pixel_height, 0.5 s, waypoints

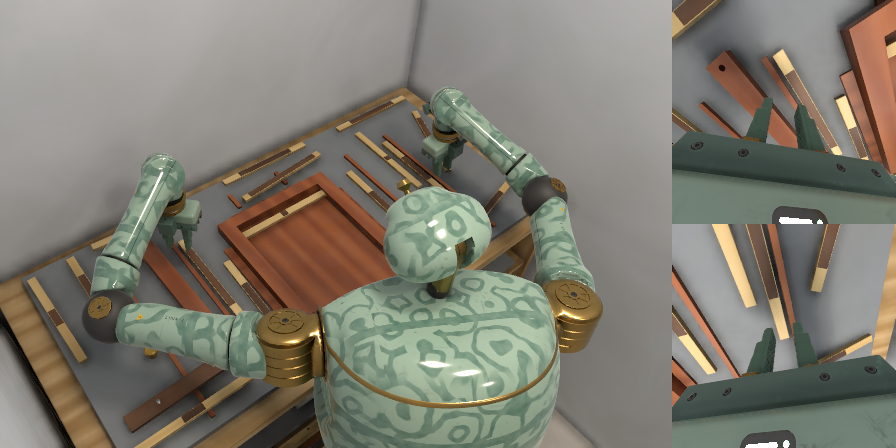R 317 1042 1097, 11 99 9, 77 -14 62, 24. L -293 1043 833, 1 100 1, 99 -1 -12, 30. Base. Camera 1137, 4 76 65, 100 -5 0

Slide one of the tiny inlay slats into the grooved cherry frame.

R441166094 L085281093499432500500 B500500500
